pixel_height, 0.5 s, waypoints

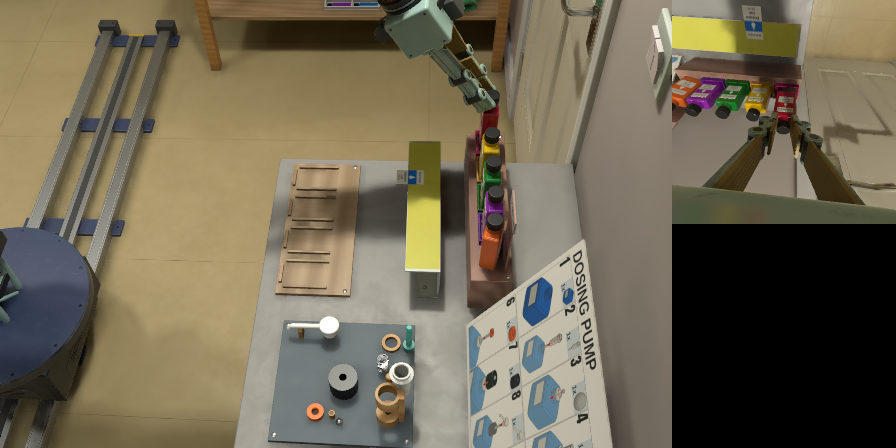R 192 983 1017, 54 84 -8, 15 0 99, 24. Camera 1204, -5 80 60, 100 6 0

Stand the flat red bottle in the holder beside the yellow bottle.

R479101200500500500496
